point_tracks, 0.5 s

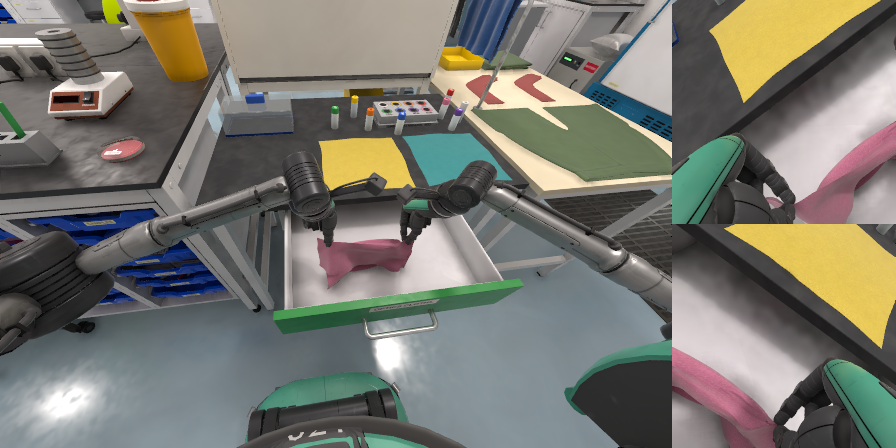R 175 38 555, -7 83 56, -18 -56 81, 0, tips 12 43 123, 16 56 125, 6 45 63, -10 43 56, -22 42 51. L -14 37 504, 10 80 59, 7 58 -81, 0, tips 11 -42 123, 17 -53 124, 6 -45 63, -10 -43 56, -22 -42 50. Base. Head -8 42. Camera 1249, 2 -62 -78
0: (419.2, 195.0, 0.488)
1: (407.5, 240.9, 0.547)
2: (404.0, 235.9, 0.564)
3: (0.012, 0.043, 0.123)
4: (0.016, 0.056, 0.125)
5: (0.006, 0.045, 0.063)
6: (-0.010, 0.043, 0.056)
7: (-0.022, 0.042, 0.051)
10: (321.3, 192.2, 0.433)
11: (329.0, 242.2, 0.496)
12: (328.5, 236.5, 0.512)
13: (0.011, -0.042, 0.123)
14: (0.017, -0.053, 0.124)
15: (0.006, -0.045, 0.063)
16: (-0.010, -0.043, 0.056)
17: (-0.022, -0.042, 0.050)
base: (0.000, 0.000, 0.000)
head: (-0.138, 0.733)

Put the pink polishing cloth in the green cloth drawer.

0: (418.7, 196.3, 0.493)
1: (407.2, 241.6, 0.552)
2: (403.7, 236.7, 0.569)
3: (0.017, 0.054, 0.119)
4: (0.018, 0.043, 0.120)
6: (-0.011, 0.042, 0.056)
7: (-0.021, 0.042, 0.051)
10: (323.1, 204.4, 0.434)
11: (330.7, 253.3, 0.495)
12: (330.2, 247.3, 0.511)
13: (0.016, -0.053, 0.119)
14: (0.019, -0.040, 0.119)
15: (0.006, -0.046, 0.063)
16: (-0.011, -0.042, 0.056)
